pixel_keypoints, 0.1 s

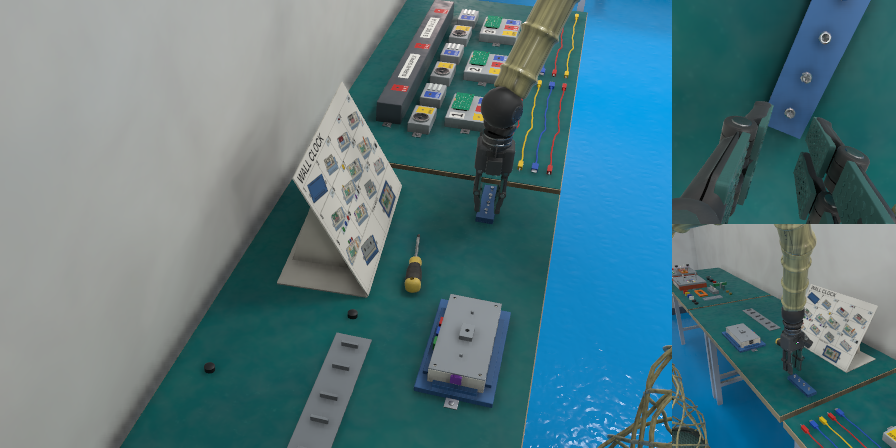R 342 -53 1876, -2 82 57, 98 12 -13, 30. Base. Camera 1105, 0 -81 -58

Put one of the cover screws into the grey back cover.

R657396500642463500658466501 B500500500
